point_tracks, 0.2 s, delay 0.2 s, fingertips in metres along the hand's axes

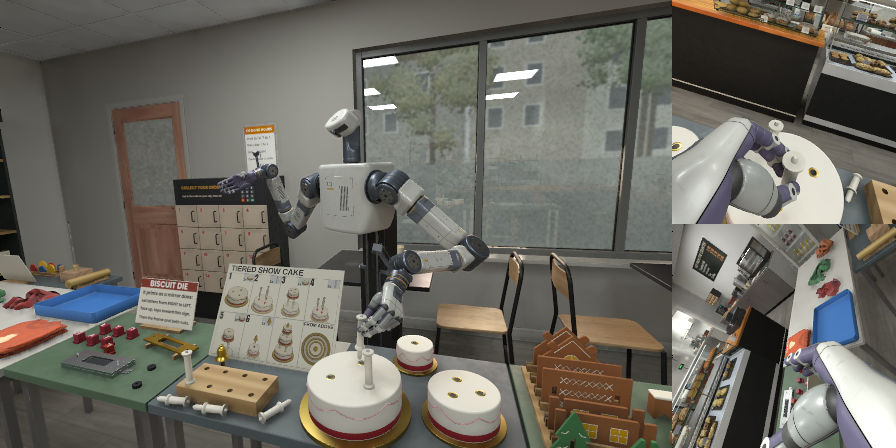R -469 -191 1548, -20 28 -94, -92 27 28, 96, tips 15 -12 123, 21 106 124, 4 106 125, -13 107 122, -28 104 102. L 68 259 871, -70 71 -3, -19 -16 97, 11, tips 15 -33 124, 23 -59 125, 6 -58 125, -10 -42 56, -22 -42 51. Base. Camera 588, -4 -99 -16
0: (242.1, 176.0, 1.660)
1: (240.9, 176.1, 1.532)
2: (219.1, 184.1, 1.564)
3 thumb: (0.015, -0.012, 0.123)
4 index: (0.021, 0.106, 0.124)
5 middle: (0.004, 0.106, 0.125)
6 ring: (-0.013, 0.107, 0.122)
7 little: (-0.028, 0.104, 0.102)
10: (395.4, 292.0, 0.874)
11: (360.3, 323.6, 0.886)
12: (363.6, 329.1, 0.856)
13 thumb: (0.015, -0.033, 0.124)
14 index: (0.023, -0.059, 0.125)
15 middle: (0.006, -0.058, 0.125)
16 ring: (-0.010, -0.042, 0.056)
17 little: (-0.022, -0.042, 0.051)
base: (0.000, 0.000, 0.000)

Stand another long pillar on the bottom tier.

0: (242.1, 176.0, 1.660)
1: (240.8, 176.1, 1.531)
2: (219.1, 184.1, 1.564)
10: (393.2, 292.1, 0.875)
11: (360.5, 326.3, 0.881)
12: (362.6, 329.7, 0.862)
13 thumb: (0.016, -0.046, 0.120)
14 index: (0.023, -0.053, 0.123)
15 middle: (0.006, -0.051, 0.122)
16 ring: (-0.011, -0.042, 0.057)
